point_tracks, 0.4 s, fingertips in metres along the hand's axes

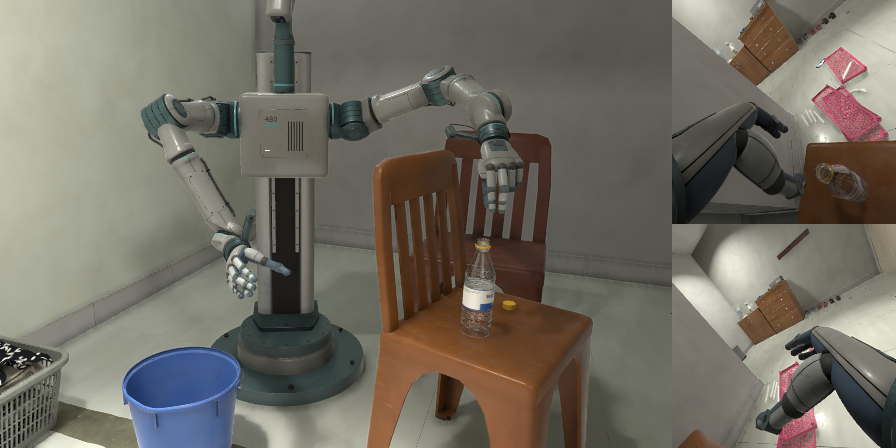R -141 109 1123, 83 38 -41, -48 11 -87, 93, tips 15 -10 122, 21 104 119, 4 105 123, -12 105 119, -28 101 98. L 319 -41 1091, 3 99 16, 6 -16 99, 66, tips 15 -7 122, 23 -88 123, 6 -88 123, -9 -31 79, -18 -32 70. Camera 960, 2 -97 -26
0: (225.4, 251.9, 1.172)
1: (283.0, 270.0, 1.173)
2: (251.4, 280.5, 1.074)
3 thumb: (0.015, -0.010, 0.122)
4 index: (0.021, 0.104, 0.119)
5 middle: (0.004, 0.105, 0.123)
6 ring: (-0.012, 0.105, 0.119)
7 little: (-0.028, 0.101, 0.098)
10: (492.1, 143.5, 1.072)
11: (486.6, 200.4, 1.133)
12: (496.3, 205.5, 1.048)
13 thumb: (0.015, -0.007, 0.122)
14 index: (0.023, -0.088, 0.123)
15 middle: (0.006, -0.088, 0.123)
16 ring: (-0.009, -0.031, 0.079)
17 little: (-0.018, -0.032, 0.070)

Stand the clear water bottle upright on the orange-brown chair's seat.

0: (225.4, 251.9, 1.172)
1: (283.0, 270.1, 1.173)
2: (251.4, 280.6, 1.074)
5 middle: (0.004, 0.106, 0.123)
6 ring: (-0.012, 0.106, 0.119)
7 little: (-0.028, 0.101, 0.099)
10: (491.4, 121.7, 1.067)
11: (493.7, 183.0, 1.109)
12: (503.8, 179.5, 1.022)
14 index: (0.023, -0.087, 0.123)
15 middle: (0.006, -0.089, 0.123)
16 ring: (-0.009, -0.031, 0.078)
